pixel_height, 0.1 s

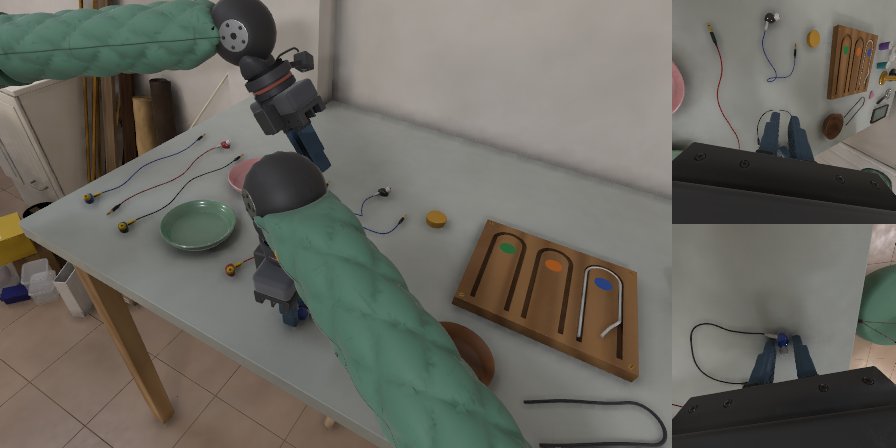R -30 470 357, 5 100 3, -37 5 -93, 24. L -9 345 539, 50 84 -18, 60 -49 -63, 14. Camera 484, 4 66 75, 100 -6 0

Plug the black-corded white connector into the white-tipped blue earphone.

R295299033501500500501 L317162139
